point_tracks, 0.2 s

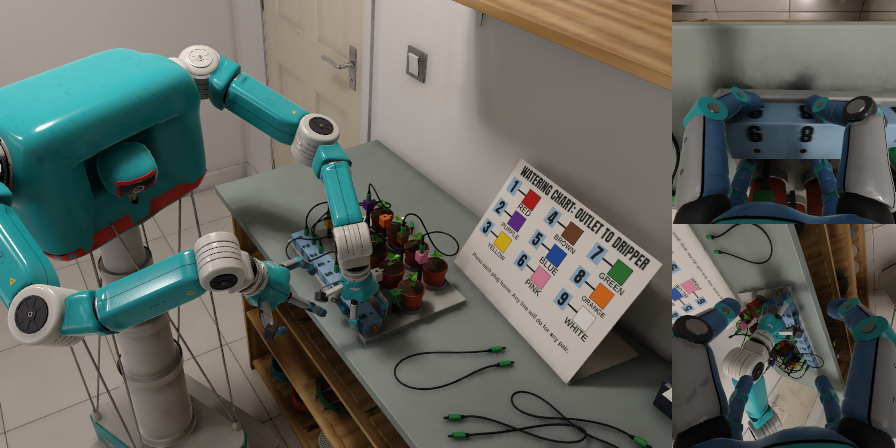R -70 134 1099, 48 36 80, -76 -27 58, 100, tips 0 -57 124, 57 0 123, 0 57 123, -57 0 123. L 55 196 1380, 10 75 65, -96 -9 26, 60, tips 0 33 122, 36 0 122, 0 -39 123, -42 0 123. Base. Camera 1003, 0 -81 -59
0: (255.3, 279.3, 1.004)
1: (320.9, 311.5, 1.064)
2: (271.0, 287.8, 1.134)
3: (0.000, -0.057, 0.124)
4: (0.057, 0.000, 0.123)
5: (0.000, 0.057, 0.123)
6: (-0.057, 0.000, 0.123)
10: (355.5, 273.5, 1.302)
11: (342.6, 309.6, 1.391)
12: (377.7, 314.2, 1.370)
13: (0.000, 0.033, 0.122)
14: (0.036, 0.000, 0.122)
15: (0.000, -0.039, 0.123)
16: (-0.042, 0.000, 0.123)
base: (0.000, 0.000, 0.000)

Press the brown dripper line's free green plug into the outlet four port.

0: (254.8, 280.3, 1.002)
1: (320.6, 312.4, 1.063)
2: (270.5, 288.5, 1.133)
10: (352.7, 276.2, 1.293)
11: (343.2, 313.5, 1.378)
12: (372.1, 316.8, 1.362)
13: (0.000, 0.019, 0.117)
14: (0.009, 0.000, 0.113)
15: (0.000, -0.008, 0.112)
16: (-0.009, 0.000, 0.112)
